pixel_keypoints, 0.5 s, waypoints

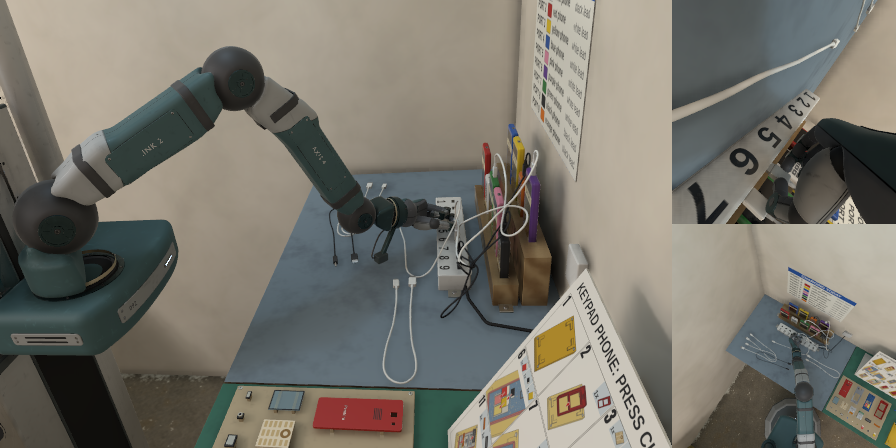R 260 -3 1138, 97 20 -12, 19 -35 92, 3, tips 17 33 106, 18 59 109, 6 45 63. Base. Camera 606, -11 -88 -46

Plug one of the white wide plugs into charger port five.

R565481501621501498621495504t500496501i499504500m500500500 B500500500
